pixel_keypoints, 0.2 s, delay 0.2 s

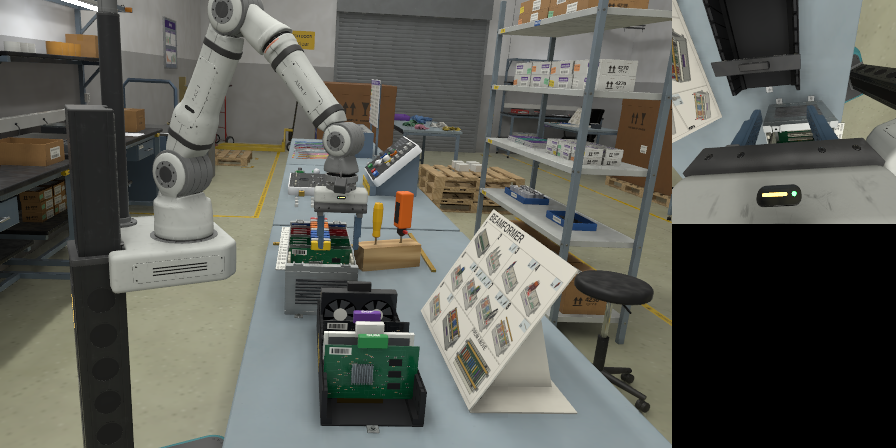R 5 42 1215, -5 97 26, -100 -3 -6, 64. Base. Camera 549, 5 -97 -26

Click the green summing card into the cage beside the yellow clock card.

R515463413532552414491550414 B500500500
